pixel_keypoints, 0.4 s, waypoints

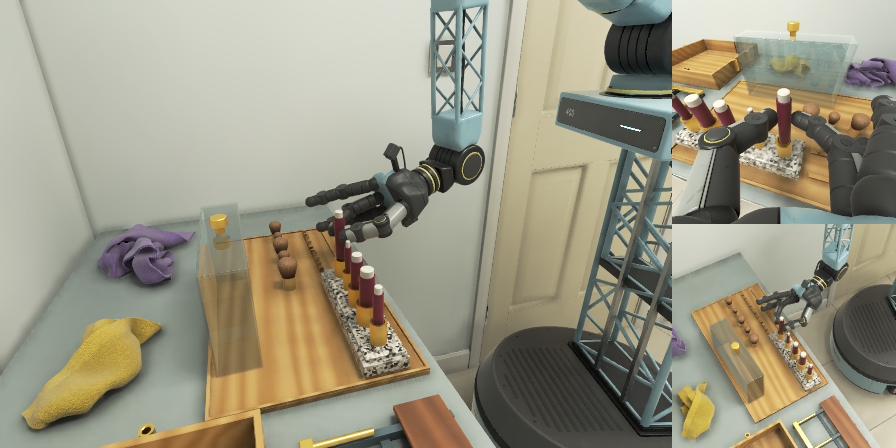R 15 12 702, -81 50 -31, -49 -28 83, 14, tips 0 -19 176, 30 111 168, 0 18 178, -30 111 168. Base. Camera 417, -4 -92 -40

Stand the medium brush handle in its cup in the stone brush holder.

R558470506510520515504514498t500503499i500501499m500496499r500500500 B500500500
